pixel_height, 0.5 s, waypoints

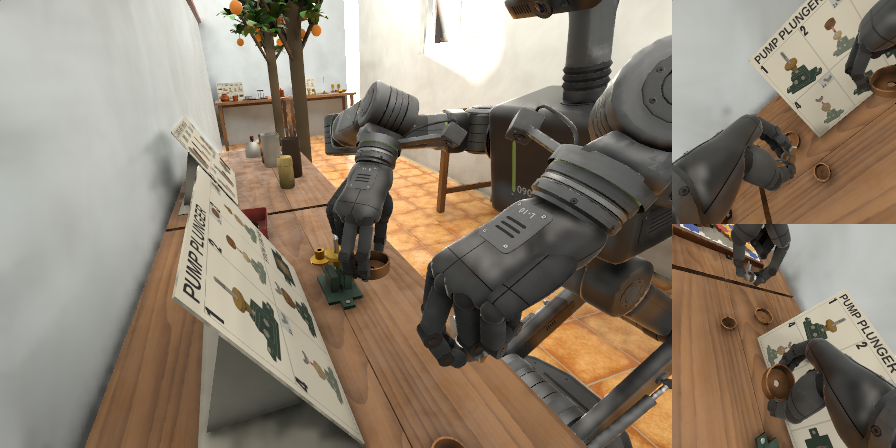R 35 259 424, -1 100 0, -49 -1 -87, 49, tips 15 13 124, 24 78 125, 6 78 126, -10 40 58, -21 40 52. L 105 229 227, 0 100 1, 98 0 18, 15, tips 15 -31 124, 23 -60 125, 6 -60 125, -10 -43 56, -22 -42 51. Base. Camera 416, -2 42 91, 100 5 0

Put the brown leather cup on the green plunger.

R339215176500500500485t500515498i499493499m500492498r499502498l500502499 L465342187500500500486t502487496i499509497m500503499r500501500l500500500
